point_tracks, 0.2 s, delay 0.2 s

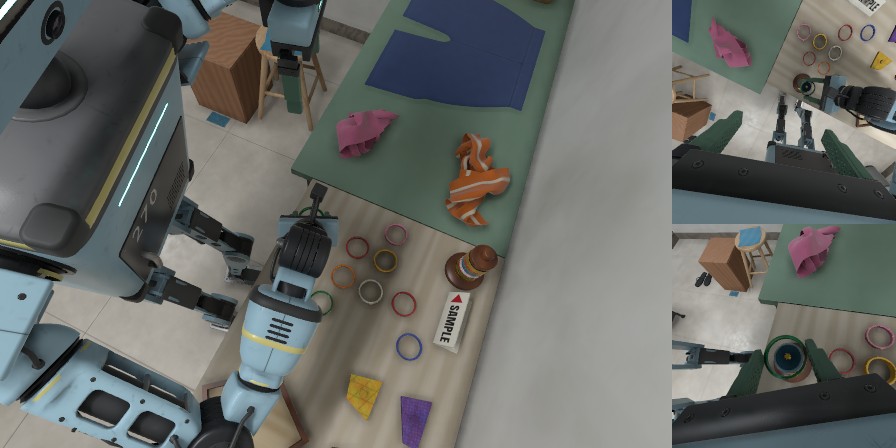R -54 -15 753, -2 -29 96, 100 2 3, 58. L -47 -220 506, -4 39 92, -18 91 -39, 110. Base. Camera 1641, 4 -39 -92
0: (307.0, 233.4, 0.638)
1: (292.1, 215.5, 0.751)
2: (327.9, 216.4, 0.754)
10: (297.8, -10.8, 0.395)
11: (293.0, 106.8, 0.481)
12: (312.0, 40.8, 0.531)
base: (0.000, 0.000, 0.000)

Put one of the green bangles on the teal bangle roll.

0: (308.3, 238.4, 0.663)
1: (296.0, 220.5, 0.777)
2: (326.2, 221.2, 0.779)
10: (297.7, -10.7, 0.396)
11: (293.0, 106.8, 0.481)
12: (312.0, 40.9, 0.531)
